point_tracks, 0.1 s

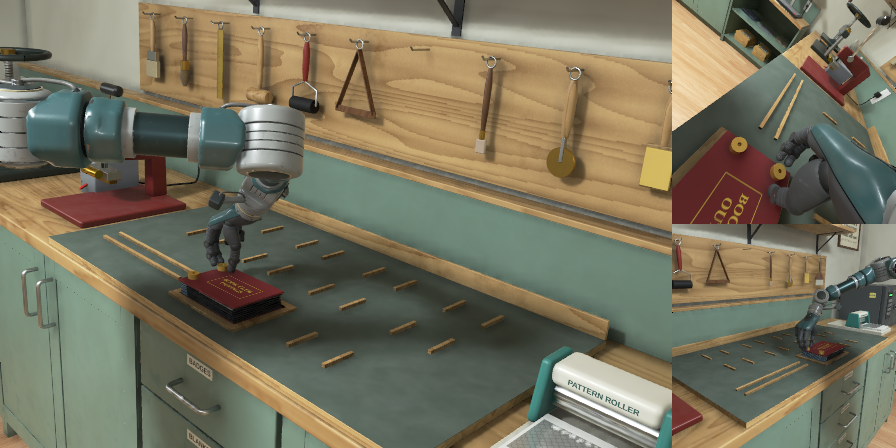R -227 78 1464, -7 95 32, -70 -27 66, 31, tips 15 24 125, 23 70 125, 6 70 125, -10 40 66, -22 39 59. Base. Camera 612, 6 -95 -31
0: (224.6, 205.3, 1.426)
1: (231.0, 265.6, 1.447)
2: (215.8, 257.9, 1.481)
3: (0.015, 0.024, 0.125)
4: (0.023, 0.070, 0.125)
5: (0.006, 0.070, 0.125)
6: (-0.010, 0.040, 0.066)
7: (-0.022, 0.039, 0.059)
base: (0.000, 0.000, 0.000)

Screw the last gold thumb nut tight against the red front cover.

0: (224.6, 205.4, 1.429)
1: (234.2, 264.2, 1.458)
2: (212.0, 259.4, 1.474)
7: (-0.021, 0.039, 0.059)
